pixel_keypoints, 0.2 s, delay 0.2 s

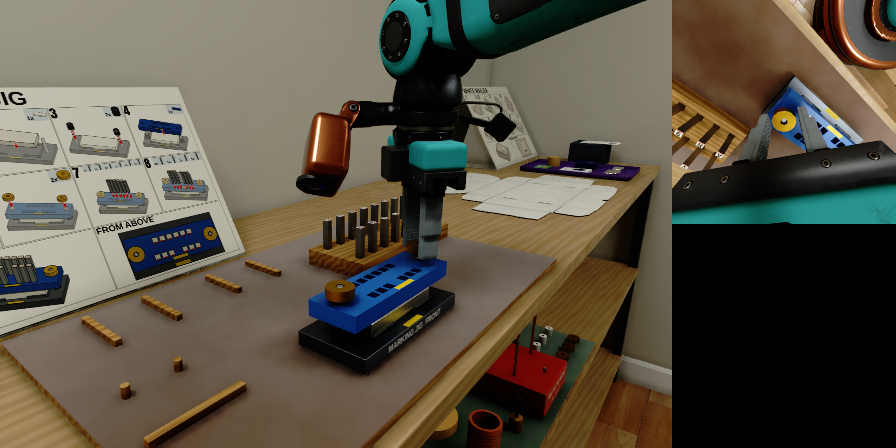R 98 22 541, 1 96 29, 25 27 -93, 35. Camera 258, -1 -96 -28

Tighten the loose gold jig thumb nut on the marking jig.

R587372504559523469606528537
